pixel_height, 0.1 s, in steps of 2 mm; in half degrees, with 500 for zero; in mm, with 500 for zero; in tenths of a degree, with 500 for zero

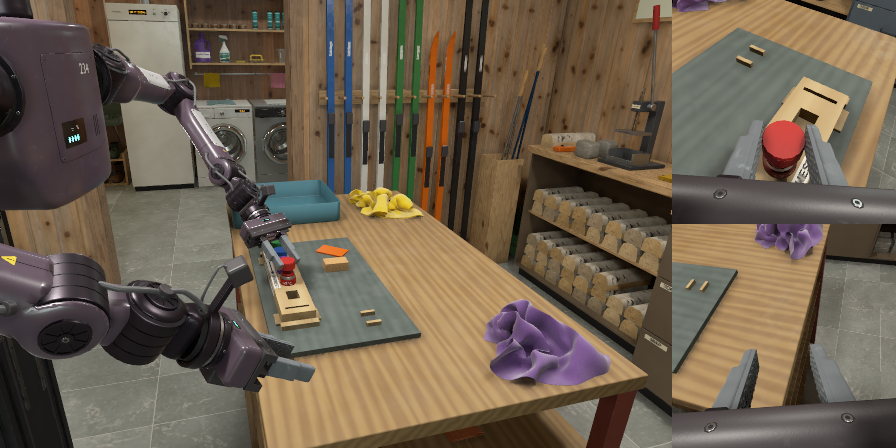R -51 380 492, 68 57 46, 56 0 -83, 45. L -106 456 946, 57 54 -62, -74 0 -67, 36. Base. Camera 1414, 0 36 93, 100 -1 0

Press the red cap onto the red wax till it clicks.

R293360517 L286260479500500500464 B500500500
